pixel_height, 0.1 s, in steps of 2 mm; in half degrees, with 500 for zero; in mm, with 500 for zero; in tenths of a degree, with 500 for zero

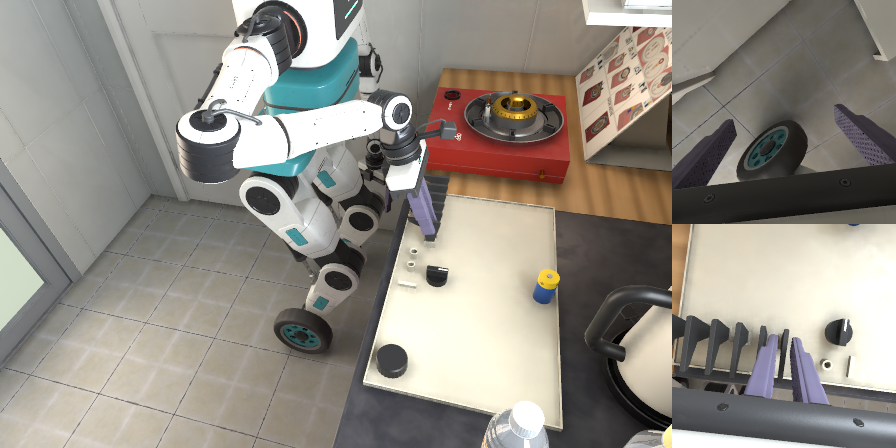R 131 665 675, 30 95 -9, -29 0 -96, 17. L 52 1224 1381, -4 100 -5, 70 -1 -72, 128. Base. Camera 1512, -5 69 72, 100 8 0

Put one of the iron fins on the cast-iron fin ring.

R428223423500500500483 L373200144 B500500500
